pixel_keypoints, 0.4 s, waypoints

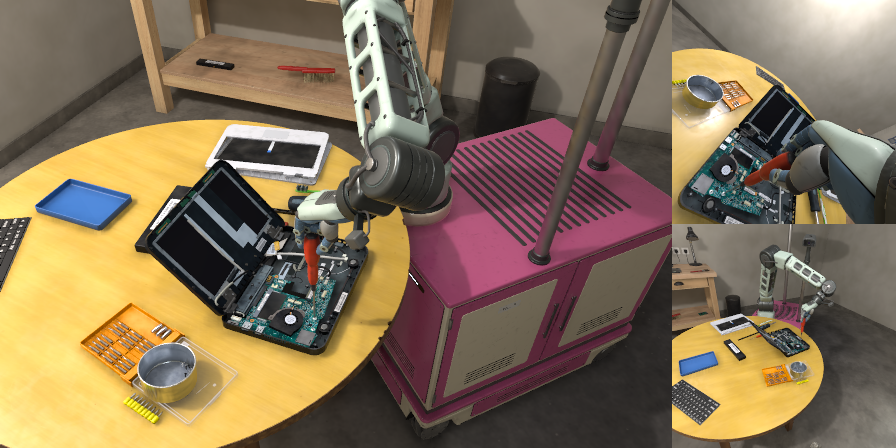R -29 34 843, -6 68 73, -87 -39 29, 3, tips 14 33 104, 16 62 108, 5 34 54, -8 32 49, -18 32 45. Camera 1523, 0 -75 -66

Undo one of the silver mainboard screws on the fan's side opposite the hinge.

R486443509486532509474529501t501512496i500486498r500500500l500500501
